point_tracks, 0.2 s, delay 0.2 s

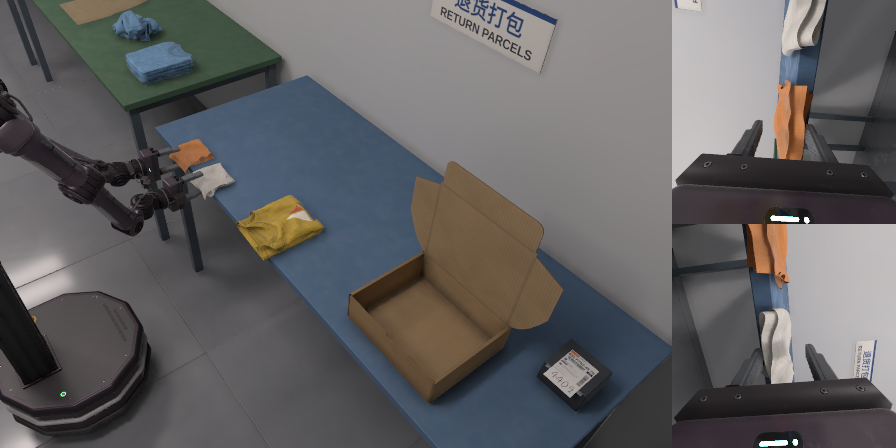R -457 -138 1881, 74 -40 54, 9 -74 -67, 60. L -558 -233 1971, 82 -32 46, -9 74 67, 60. Base. Camera 2042, 4 -71 -70
0: (166.4, 195.4, 1.815)
1: (199.5, 191.3, 1.907)
2: (197.7, 172.3, 1.854)
10: (142.5, 166.1, 1.915)
11: (177.2, 166.0, 1.998)
12: (174.9, 147.3, 1.944)
base: (0.000, 0.000, 0.000)

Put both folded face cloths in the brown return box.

0: (168.7, 194.7, 1.819)
1: (201.6, 190.6, 1.911)
2: (199.9, 171.7, 1.857)
10: (144.7, 165.2, 1.919)
11: (179.3, 165.1, 2.001)
12: (177.1, 146.4, 1.948)
